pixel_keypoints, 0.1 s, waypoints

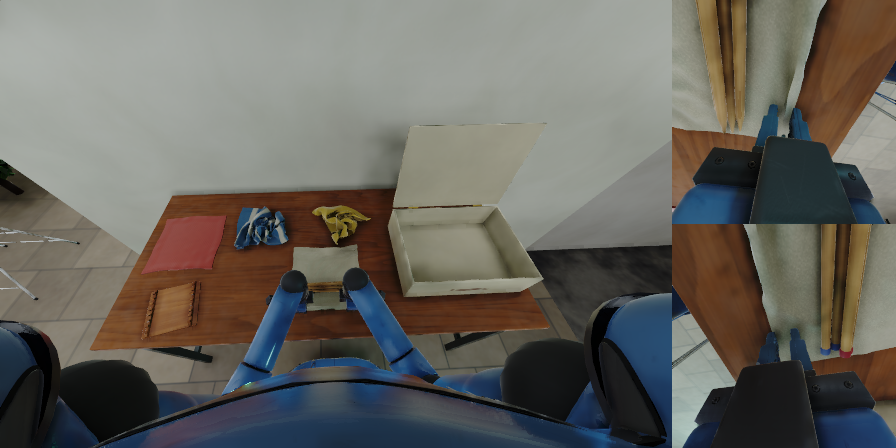R 57 297 832, 0 59 80, -4 -80 59, 20. L -123 304 827, 0 60 80, 5 80 -59, 20. Base. Camera 858, 0 -60 -80

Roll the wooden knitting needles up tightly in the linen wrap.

R516601505515624508514612500 L462606502466627506466615498 B500499500
